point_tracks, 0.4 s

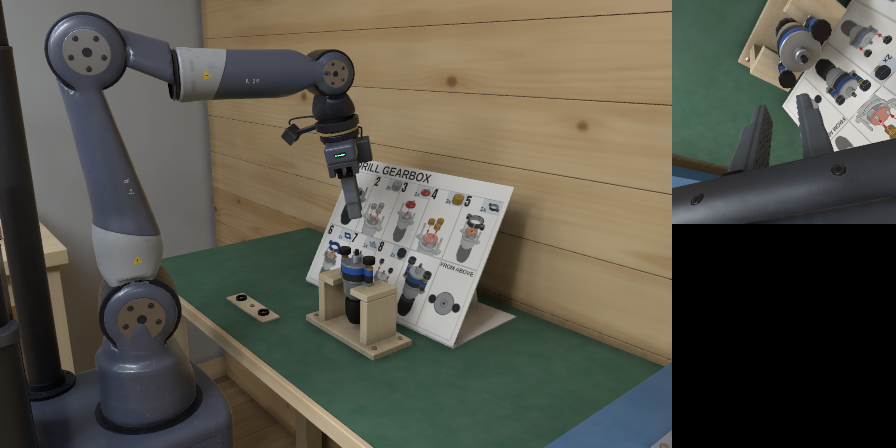R 31 -27 974, 20 92 35, 6 -37 93, 24. Base. Camera 492, -1 -96 -28
0: (339.3, 137.1, 0.932)
1: (353.3, 211.4, 0.953)
2: (354.1, 202.3, 0.994)
base: (0.000, 0.000, 0.000)

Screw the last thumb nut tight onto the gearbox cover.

0: (310.8, 127.7, 0.911)
1: (340.2, 198.7, 0.939)
2: (340.8, 187.9, 0.979)
